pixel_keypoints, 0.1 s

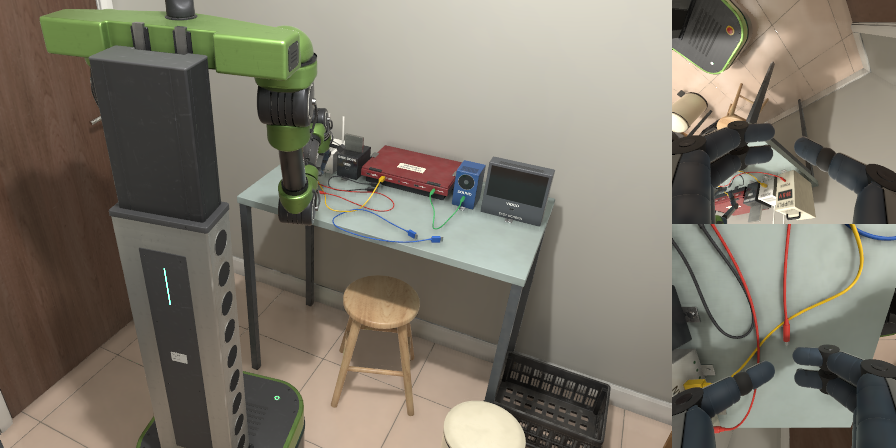R -55 -181 2006, -7 83 55, -37 49 -79, 16, tips 0 -17 129, 12 16 131, -12 16 131. L -565 -287 1933, 26 75 61, -39 -50 78, 18, tips 0 18 129, 12 -17 130, -12 -17 130. Base. Camera 1003, 2 -85 -53

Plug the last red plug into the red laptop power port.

R483387509484429511478438507t500501499i500500500m500500500 L316325500331368500333375500t500500500i500500500m500500500 B500500500
